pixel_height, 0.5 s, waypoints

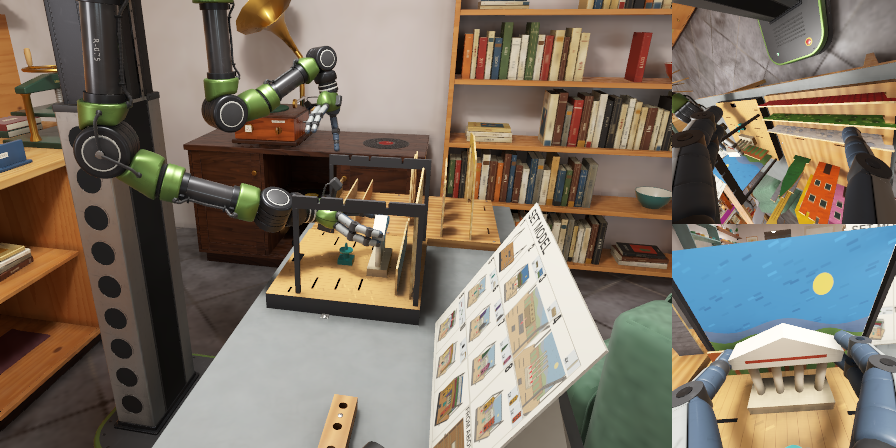R 94 424 1026, 95 22 -21, -21 0 -98, 105, tips 0 -61 146, 12 62 147, -12 60 147. L -35 329 1502, -12 83 -55, 51 53 68, 126, tips 0 75 146, 12 -74 147, -12 -75 147. Base. Camera 529, 0 38 93, 100 0 0

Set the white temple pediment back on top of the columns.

R377229099500500500485t500516502i500485502m500491501 L323137201t500500500i500500500m500500500 B500500500
